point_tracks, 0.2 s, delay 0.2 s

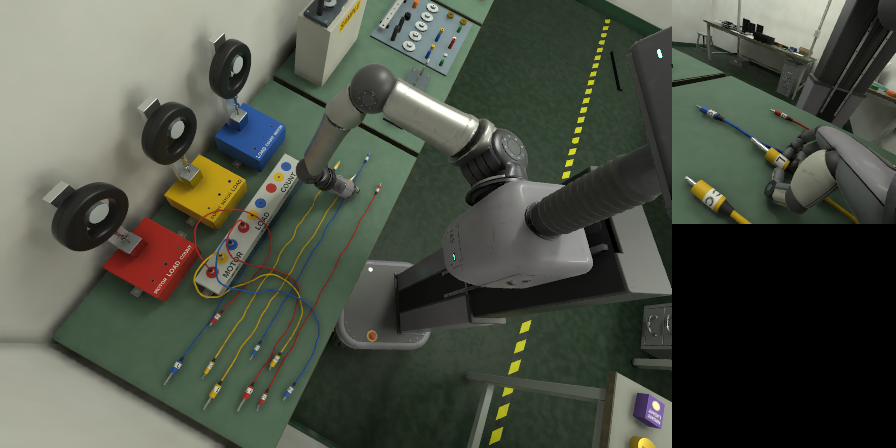R 33 -122 1024, 8 -9 99, 88 48 -2, 6, tips 14 26 90, 15 54 90, 5 37 61, -8 34 54. Base. Camera 891, 17 -35 -92
0: (343.4, 183.5, 0.905)
1: (341.7, 182.6, 1.024)
2: (348.9, 186.5, 1.023)
3: (0.014, 0.026, 0.090)
4: (0.015, 0.054, 0.090)
5: (0.005, 0.037, 0.061)
6: (-0.008, 0.034, 0.054)
base: (0.000, 0.000, 0.000)

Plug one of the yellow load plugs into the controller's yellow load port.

0: (343.2, 183.5, 0.905)
1: (342.3, 183.0, 1.025)
2: (347.8, 186.0, 1.024)
3: (0.015, 0.033, 0.087)
4: (0.016, 0.047, 0.088)
5: (0.005, 0.037, 0.057)
6: (-0.008, 0.034, 0.051)
